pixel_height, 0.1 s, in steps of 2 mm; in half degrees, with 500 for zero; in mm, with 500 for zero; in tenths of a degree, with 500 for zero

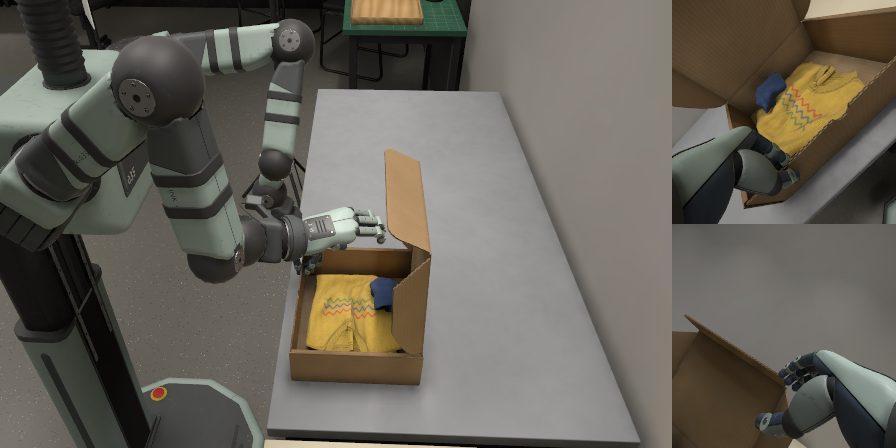R 33 571 681, 50 74 46, 82 -57 1, 50, tips 12 8 104, 18 71 105, 3 71 105, -11 71 102. L -73 857 903, -19 98 -9, -98 -19 3, 0, tips 12 -33 104, 16 -43 106, 4 -44 105, -11 -44 102. Base. Camera 1702, 0 63 78, 100 0 0

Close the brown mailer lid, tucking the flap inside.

R357248564508492512500t500500500i500500500r500500500 L303270422500500500501t501480492i500511496m500503499r501504498 B500500500
